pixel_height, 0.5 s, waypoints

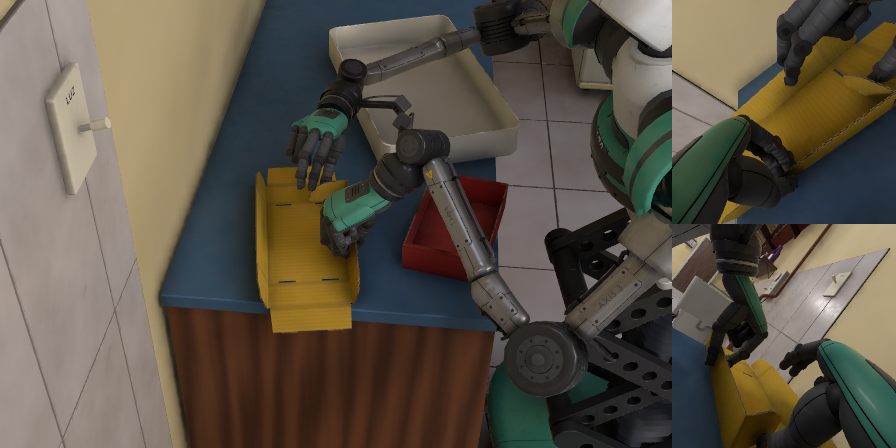R -38 922 1181, -24 71 -66, -24 -70 -67, 77, tips 15 0 124, 24 92 126, 6 92 125, -10 40 66, -21 39 60. L 13 957 1074, 1 100 0, 100 -1 2, 0, tips 15 -38 124, 23 -50 124, 5 -49 123, -10 -42 56, -22 -42 51. Base. Camera 981, 0 65 76, 100 1 0

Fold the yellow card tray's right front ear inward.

R329201055500509501498t499502501i500500500m500500500r500500501l500500500 L348252012499500498500t502477491i498507497m500509496r500500500l500500500 B500500500
